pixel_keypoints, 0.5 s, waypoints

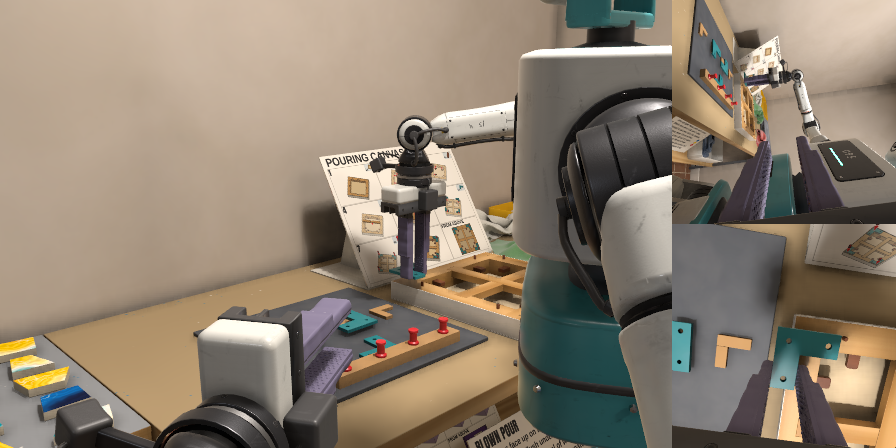R 147 87 1298, 2 97 23, 76 -16 63, 27. L -2 87 539, 32 -23 92, -3 -97 -23, 30. Base. Camera 458, -2 -97 -23

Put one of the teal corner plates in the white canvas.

R584481518578573525585569512 L434771501495619500497708500 B500500500
